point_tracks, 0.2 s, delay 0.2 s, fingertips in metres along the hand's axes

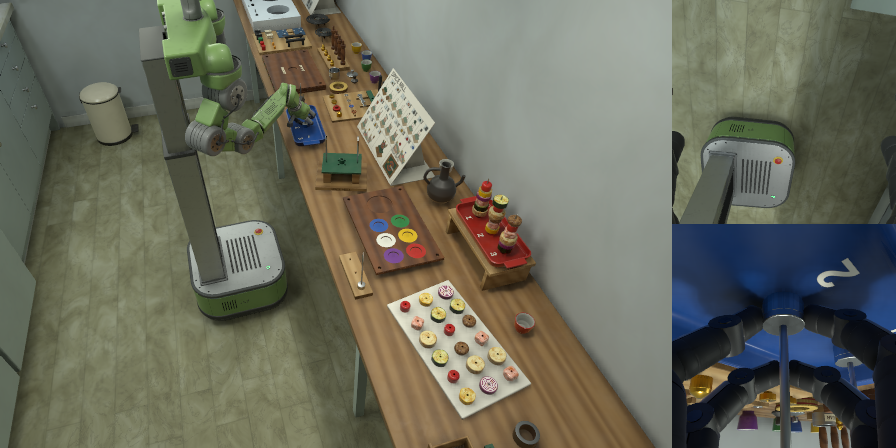R -131 -461 2230, 26 22 94, -89 -33 32, 19, tips 18 -18 146, 18 18 146, -18 6 142, -18 -7 142. L -631 -853 2549, 0 70 71, 92 -27 27, 126, tips 18 74 147, 18 -74 147, -18 -74 147, -18 74 147. Base. Camera 2141, 0 -70 -71
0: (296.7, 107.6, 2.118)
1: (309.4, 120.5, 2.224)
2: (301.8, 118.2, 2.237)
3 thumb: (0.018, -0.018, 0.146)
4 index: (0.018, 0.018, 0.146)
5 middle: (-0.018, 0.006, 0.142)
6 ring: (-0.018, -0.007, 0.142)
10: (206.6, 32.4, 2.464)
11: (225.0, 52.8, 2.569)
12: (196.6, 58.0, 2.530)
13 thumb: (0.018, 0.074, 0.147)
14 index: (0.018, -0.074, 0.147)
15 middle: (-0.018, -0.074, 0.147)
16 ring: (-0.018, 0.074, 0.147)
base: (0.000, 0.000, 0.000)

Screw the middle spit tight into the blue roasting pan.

0: (293.6, 106.2, 2.124)
1: (308.1, 120.5, 2.223)
2: (304.3, 118.4, 2.235)
3 thumb: (0.019, -0.009, 0.143)
4 index: (0.018, 0.002, 0.140)
5 middle: (-0.018, 0.002, 0.140)
6 ring: (-0.018, -0.003, 0.141)
10: (206.6, 32.4, 2.464)
11: (225.0, 52.8, 2.569)
12: (196.5, 58.0, 2.530)
